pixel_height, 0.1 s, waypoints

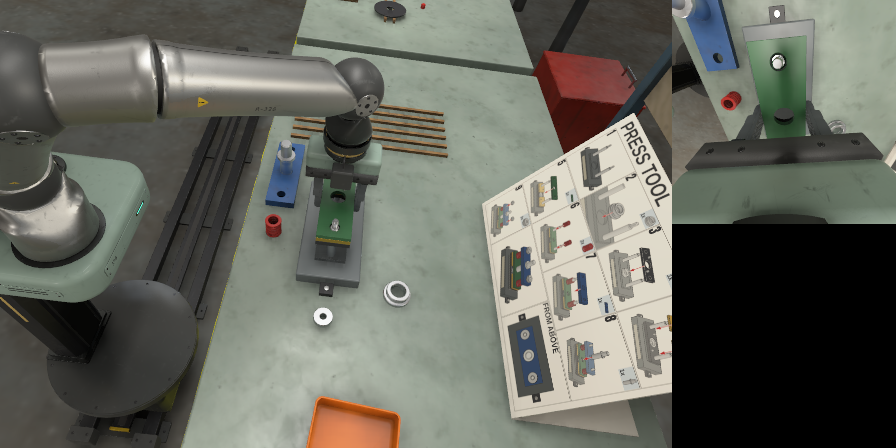R 54 549 474, 0 100 0, 100 0 -9, 56. Base. Camera 649, 7 79 61, 100 -9 0

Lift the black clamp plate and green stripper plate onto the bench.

R339184139500500500490 B500500500
